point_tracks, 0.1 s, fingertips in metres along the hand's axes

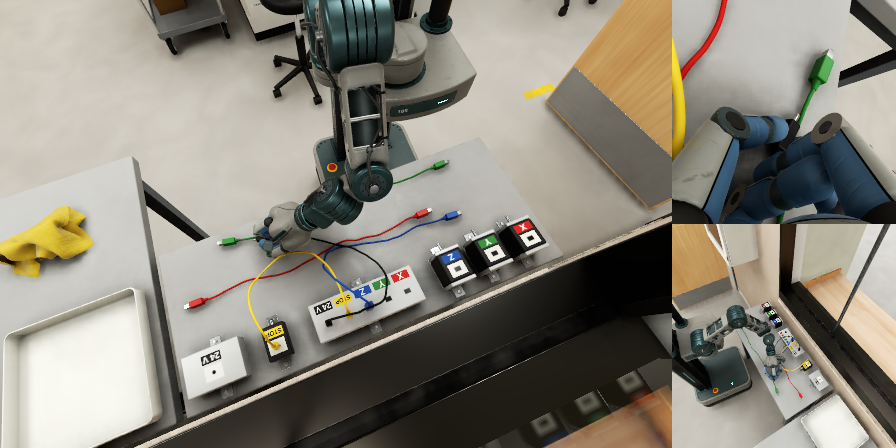R -172 36 750, -68 30 67, -3 -92 38, 7, tips 0 -8 156, -17 0 122, 0 18 157, 23 0 94. Base. Camera 717, -4 -38 -92
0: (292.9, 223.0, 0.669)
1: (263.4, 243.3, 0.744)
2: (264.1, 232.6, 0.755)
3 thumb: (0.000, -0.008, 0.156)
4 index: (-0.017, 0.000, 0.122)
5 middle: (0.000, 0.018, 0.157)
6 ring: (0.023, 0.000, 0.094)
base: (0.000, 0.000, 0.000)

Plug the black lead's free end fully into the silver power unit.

0: (292.6, 223.1, 0.670)
1: (263.3, 241.9, 0.747)
2: (263.8, 234.1, 0.754)
3 thumb: (0.000, 0.012, 0.145)
4 index: (-0.025, 0.000, 0.108)
5 middle: (0.000, 0.002, 0.150)
6 ring: (0.023, 0.000, 0.098)
